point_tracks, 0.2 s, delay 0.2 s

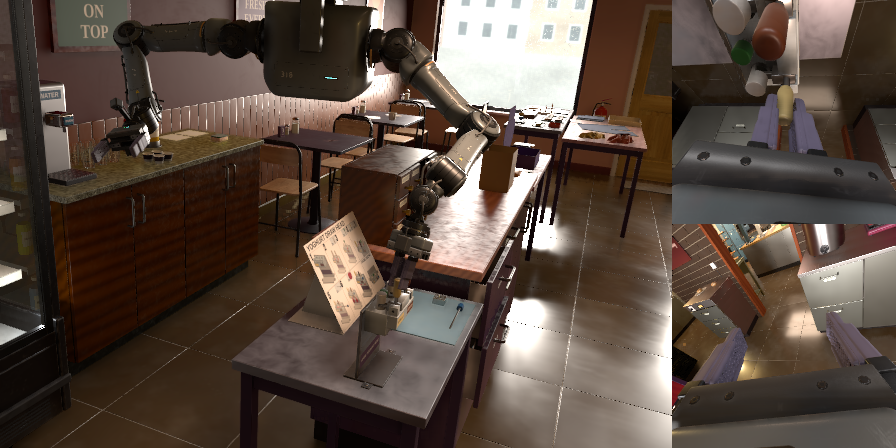R -562 -180 1552, -8 53 -84, -98 12 16, 94. L 150 143 1474, -29 96 2, 77 25 -58, 18. Base. Camera 860, 6 -95 -32
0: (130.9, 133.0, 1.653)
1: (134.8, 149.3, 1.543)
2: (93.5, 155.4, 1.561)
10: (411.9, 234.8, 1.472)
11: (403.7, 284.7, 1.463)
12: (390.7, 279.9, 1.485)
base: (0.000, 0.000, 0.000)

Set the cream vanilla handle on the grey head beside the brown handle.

0: (130.9, 133.0, 1.653)
1: (134.8, 149.2, 1.543)
2: (93.5, 155.3, 1.561)
10: (411.9, 234.7, 1.472)
11: (405.5, 285.3, 1.460)
12: (388.7, 279.1, 1.488)
